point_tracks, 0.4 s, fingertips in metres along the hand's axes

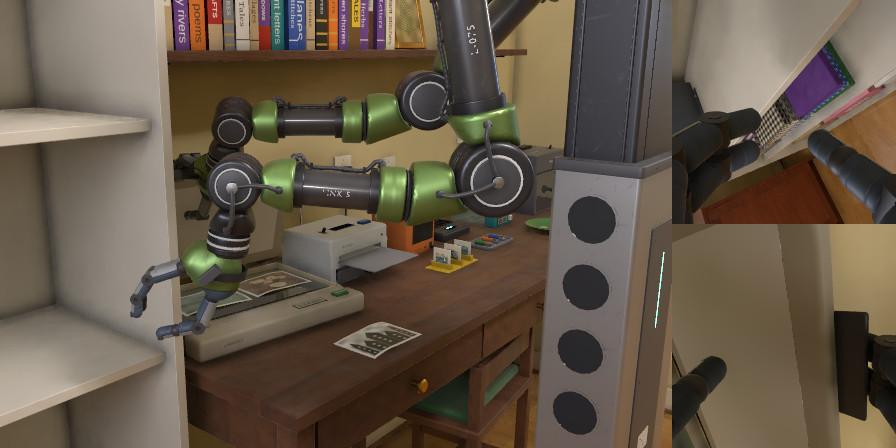R -303 -65 1431, -61 21 76, -22 -97 10, 76, tips 0 -47 146, 12 46 147, -12 46 147. L -261 135 1017, -76 63 15, 64 74 19, 31, tips 0 24 146, 12 -23 147, -12 -23 147. Camera 546, 0 -97 -24
0: (212.9, 174.9, 1.339)
1: (189.3, 213.9, 1.426)
2: (179.8, 167.7, 1.435)
3 thumb: (0.000, -0.047, 0.146)
4 index: (0.012, 0.046, 0.147)
5 middle: (-0.012, 0.046, 0.147)
10: (214.9, 265.3, 0.999)
11: (165.1, 329.6, 1.022)
12: (140.7, 304.2, 1.013)
13 thumb: (0.000, 0.024, 0.146)
14 index: (0.012, -0.023, 0.147)
15 middle: (-0.012, -0.023, 0.147)

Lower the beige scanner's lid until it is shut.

0: (226.5, 185.3, 1.286)
1: (196.5, 229.7, 1.359)
2: (198.0, 184.1, 1.393)
5 middle: (-0.012, 0.045, 0.147)
10: (215.0, 265.4, 0.999)
11: (165.2, 329.6, 1.022)
12: (140.8, 304.3, 1.012)
13 thumb: (0.000, 0.025, 0.147)
